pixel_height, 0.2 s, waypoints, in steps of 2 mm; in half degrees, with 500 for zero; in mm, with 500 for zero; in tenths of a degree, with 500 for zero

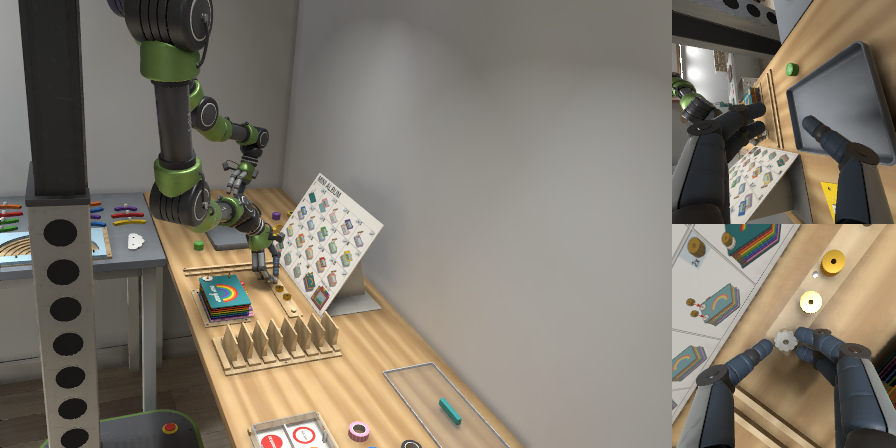R -89 799 1460, 35 93 -11, -42 5 -91, 25, tips 0 -21 145, 12 20 147, -12 20 146. L -261 700 1789, -20 50 -84, 3 86 51, 40, tips 0 29 146, 12 -28 147, -12 -28 147. Base. Camera 1629, 5 39 92, 99 -12 0

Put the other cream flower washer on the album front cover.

R271274414500500500501t500500500i500499500m500500501 L232196465500500500501t500499500i500501500m500501500 B500500500
